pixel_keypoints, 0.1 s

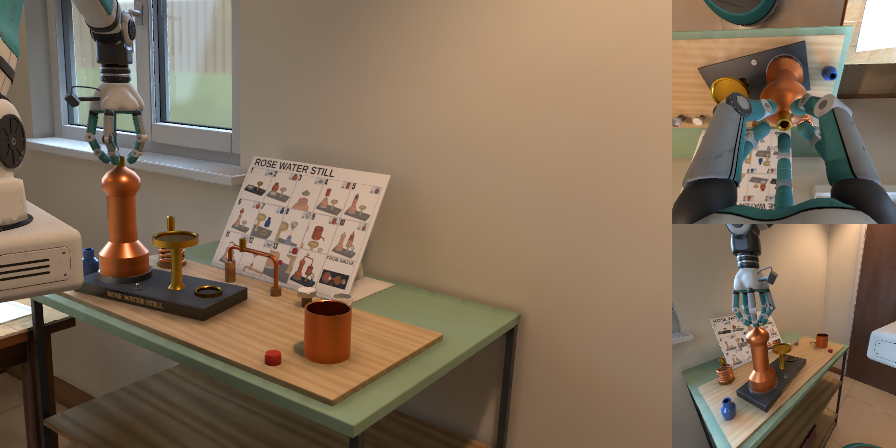R -446 -141 1387, -2 97 23, 5 -22 97, 37, tips 0 -27 147, 25 -8 147, 16 21 146, -15 22 146, -25 -8 146. Base. Camera 492, 3 -97 -23

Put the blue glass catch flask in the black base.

R279286495276378493287373497t500498500i502499500m501502500r499502500l498499500 B500500500
